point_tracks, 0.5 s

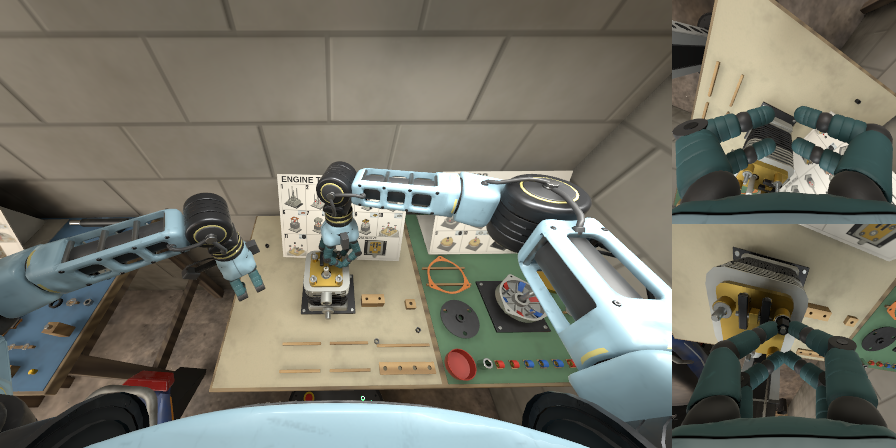R 12 88 574, 4 74 67, 97 -19 15, 7, tips 19 -13 130, 19 11 130, -19 6 128, -19 -6 128. L -206 131 534, 0 62 78, -51 -68 54, 16, tips 19 16 109, 19 -16 109, -19 -16 109, -19 16 109. Base. Head 0 52. Camera 1526, 0 -62 -79
0: (338.2, 222.4, 0.494)
1: (334.5, 258.4, 0.572)
2: (344.8, 256.1, 0.576)
3: (0.019, -0.013, 0.130)
4: (0.019, 0.011, 0.130)
5: (-0.019, 0.006, 0.128)
6: (-0.019, -0.006, 0.128)
10: (230.3, 251.6, 0.440)
11: (246.5, 271.8, 0.544)
12: (251.0, 284.0, 0.524)
13: (0.019, 0.016, 0.109)
14: (0.019, -0.016, 0.109)
15: (-0.019, -0.016, 0.109)
16: (-0.019, 0.016, 0.109)
base: (0.000, 0.000, 0.000)
head: (-0.001, 0.901)

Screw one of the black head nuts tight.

0: (339.6, 222.7, 0.493)
1: (330.5, 252.7, 0.582)
2: (335.5, 257.9, 0.573)
3: (0.019, -0.001, 0.125)
4: (0.019, -0.007, 0.121)
5: (-0.019, -0.005, 0.122)
6: (-0.019, 0.005, 0.122)
10: (230.2, 251.6, 0.440)
11: (246.5, 271.8, 0.544)
12: (251.0, 284.0, 0.524)
14: (0.019, -0.015, 0.109)
